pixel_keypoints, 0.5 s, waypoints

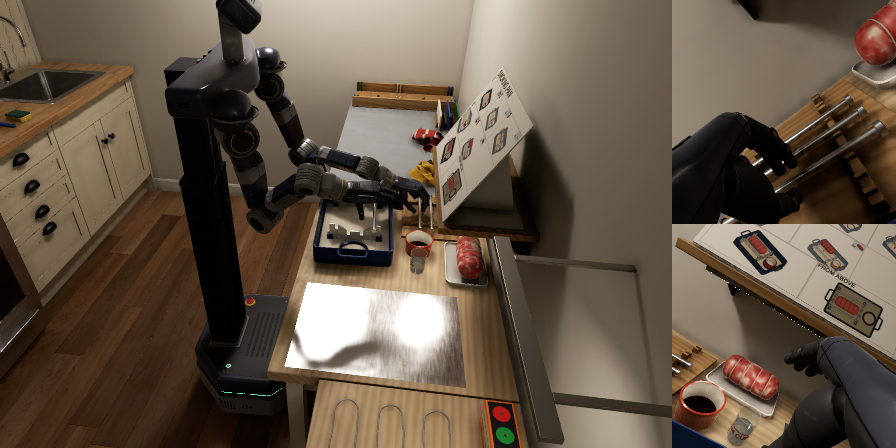R 125 -43 1351, 48 60 63, 87 -37 -32, 96, tips 15 -12 123, 21 106 124, 4 106 125, -13 107 122, -28 104 102. L 293 -55 1687, 41 78 48, -90 27 33, 19, tips 15 -30 124, 24 -64 125, 7 -64 126, -10 -40 66, -21 -39 59. Base. Camera 961, 1 -82 -57

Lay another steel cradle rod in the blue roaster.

R524434500t500500500 L570438503578481502585477504t500496500i500504500m500505500r500500500l500500500 B500500500
